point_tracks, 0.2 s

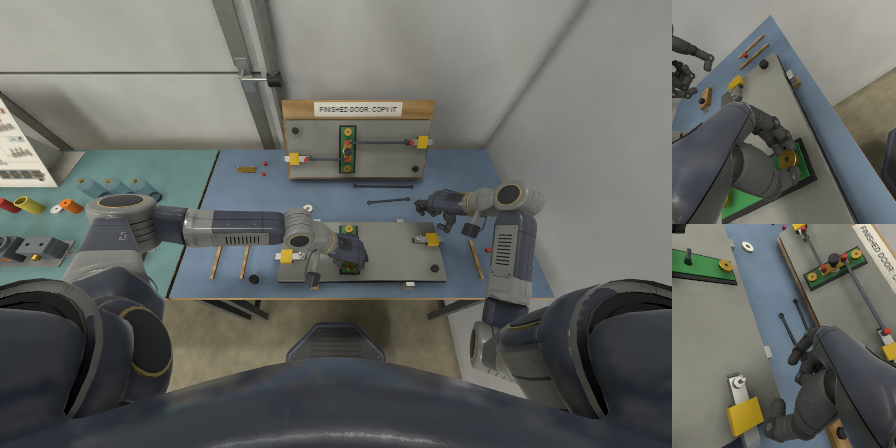R 277 -8 675, 0 50 87, -70 -61 36, 27, tips 16 18 107, 16 76 107, 7 44 74, -10 40 66, -21 39 59. L 40 120 656, 3 50 87, -100 5 1, 17, tips 16 -31 124, 24 -62 125, 6 -63 125, -10 -43 56, -22 -41 51. Base. Head 0 60. Camera 691, 0 -50 -87
0: (445.7, 196.2, 0.571)
1: (435.6, 225.4, 0.666)
2: (422.0, 215.6, 0.683)
3: (0.016, 0.018, 0.107)
4: (0.016, 0.076, 0.107)
5: (0.007, 0.044, 0.074)
6: (-0.010, 0.040, 0.066)
7: (-0.021, 0.039, 0.059)
10: (349.8, 247.8, 0.552)
11: (342.5, 265.0, 0.656)
12: (355.3, 264.4, 0.656)
13: (0.016, -0.031, 0.124)
14: (0.024, -0.062, 0.125)
15: (0.006, -0.063, 0.125)
16: (-0.010, -0.043, 0.056)
17: (-0.022, -0.041, 0.051)
base: (0.000, 0.000, 0.000)
head: (0.001, 1.049)

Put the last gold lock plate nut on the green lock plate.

0: (445.8, 196.3, 0.570)
1: (435.7, 225.5, 0.666)
2: (422.1, 215.7, 0.683)
3: (0.015, 0.017, 0.106)
10: (349.7, 247.1, 0.554)
11: (344.9, 263.6, 0.658)
12: (352.4, 265.3, 0.655)
13: (0.016, -0.041, 0.121)
14: (0.023, -0.056, 0.124)
15: (0.006, -0.057, 0.123)
17: (-0.021, -0.042, 0.051)
head: (0.002, 1.047)
